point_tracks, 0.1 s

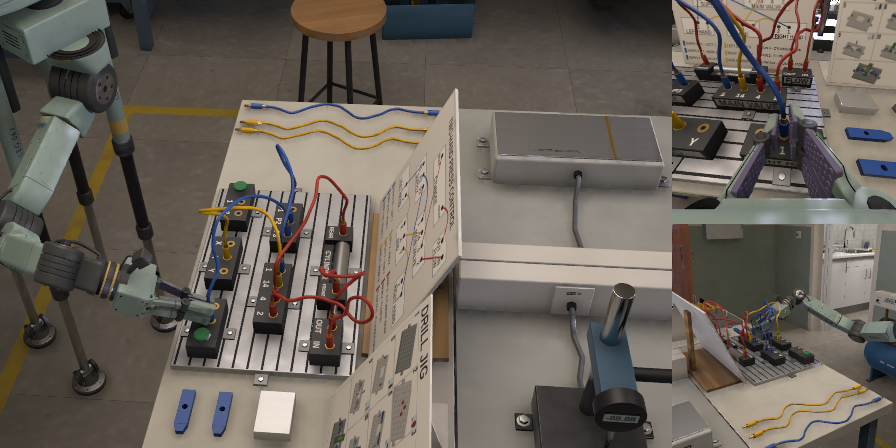R -227 142 1497, 92 30 26, 0 66 -75, 12. Base. Camera 1199, -2 -73 -68
0: (133.1, 286.7, 1.466)
1: (203.0, 299.6, 1.509)
2: (200.9, 313.2, 1.485)
base: (0.000, 0.000, 0.000)

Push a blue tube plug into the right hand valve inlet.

0: (136.1, 292.1, 1.474)
1: (204.9, 307.7, 1.513)
2: (203.6, 316.3, 1.499)
